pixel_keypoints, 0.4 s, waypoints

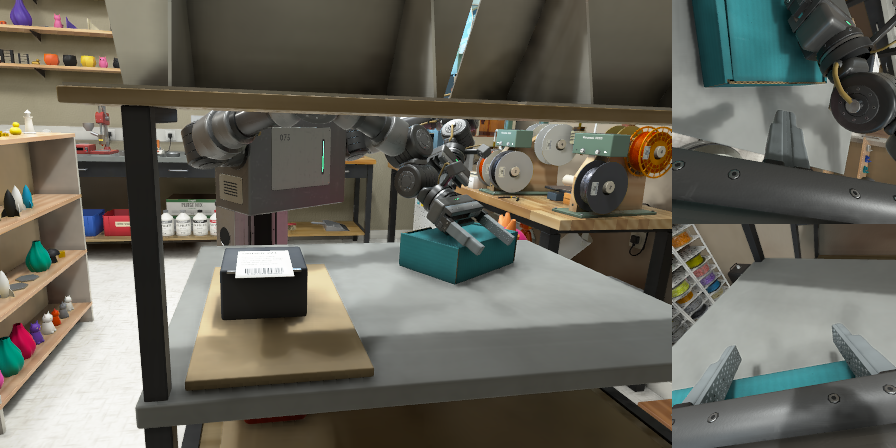R 294 34 830, 58 60 -55, -75 13 -65, 100. L 246 -63 1035, -34 78 -53, -70 -59 -40, 0. Base. Camera 289, 3 -97 -23

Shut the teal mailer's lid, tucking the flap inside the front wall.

R612461492667513480643524510 L613405499 B500500500
